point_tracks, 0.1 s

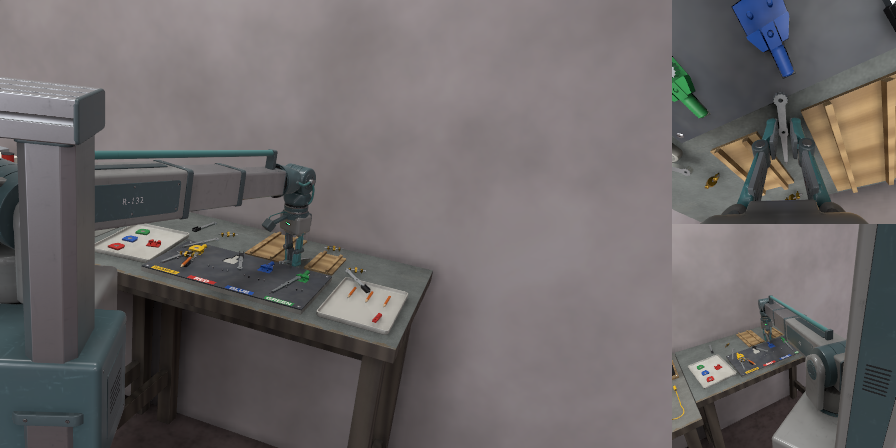R -117 96 1563, -9 93 36, -74 -30 60, 16. Base. Camera 607, 13 -94 -31
0: (294.6, 217.0, 1.520)
1: (296.4, 260.6, 1.552)
2: (287.2, 256.2, 1.573)
base: (0.000, 0.000, 0.000)

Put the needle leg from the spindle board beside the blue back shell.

0: (294.5, 217.9, 1.521)
1: (296.2, 261.4, 1.553)
2: (287.1, 257.0, 1.574)
